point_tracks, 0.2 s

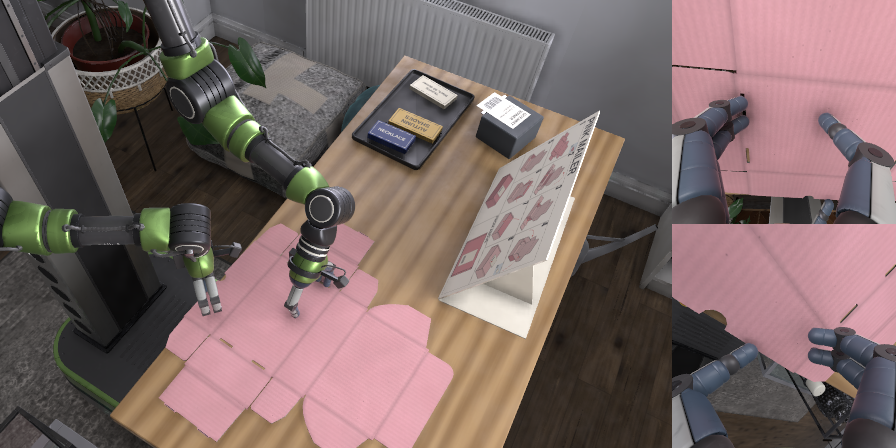R -260 159 1228, 8 83 55, 31 50 -81, 50, tips 0 -35 130, 12 31 131, -12 31 131. L -56 147 1236, -2 59 81, -57 66 -50, 78, tips 0 48 146, 12 -47 147, -12 -47 147. Base. Camera 1900, 3 -60 -80
0: (196.5, 253.3, 1.162)
1: (206.5, 290.1, 1.256)
2: (211.1, 310.5, 1.200)
3: (0.000, -0.035, 0.130)
4: (0.012, 0.031, 0.131)
5: (-0.012, 0.031, 0.131)
10: (307.4, 262.9, 1.140)
11: (294.1, 311.1, 1.212)
12: (321.7, 277.5, 1.261)
13: (0.000, 0.048, 0.146)
14: (0.012, -0.047, 0.147)
15: (-0.012, -0.047, 0.147)
base: (0.000, 0.000, 0.000)

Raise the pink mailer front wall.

0: (198.9, 253.5, 1.157)
1: (208.9, 290.9, 1.249)
2: (213.4, 310.7, 1.195)
3: (0.000, -0.033, 0.130)
4: (0.012, 0.032, 0.131)
5: (-0.012, 0.032, 0.131)
10: (306.2, 267.6, 1.153)
11: (292.3, 316.2, 1.224)
12: (321.9, 279.4, 1.276)
13: (0.000, 0.055, 0.146)
15: (-0.012, -0.049, 0.148)
